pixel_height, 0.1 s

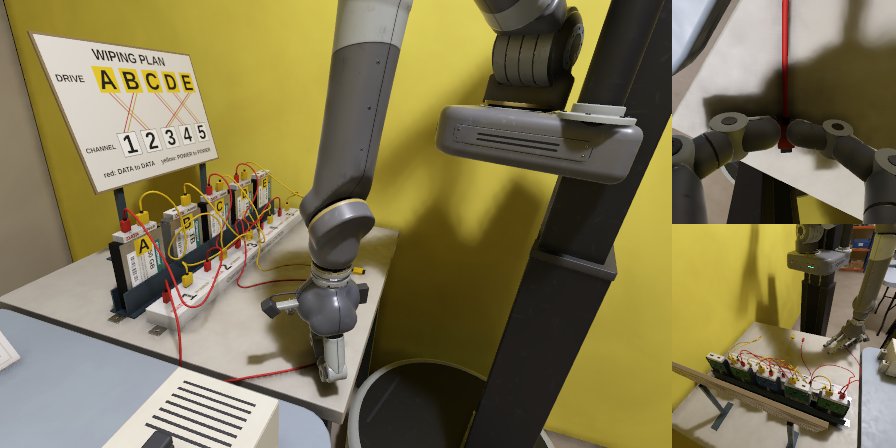R 9 443 438, -2 100 6, -31 -6 95, 4, tips 0 -15 158, 30 125 157, 0 12 159, -30 122 160. Base. Camera 454, 3 39 92, 100 -8 0

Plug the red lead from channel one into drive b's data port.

R321360010501500501501t500500500i500500500m500500501r500503497 B500500500
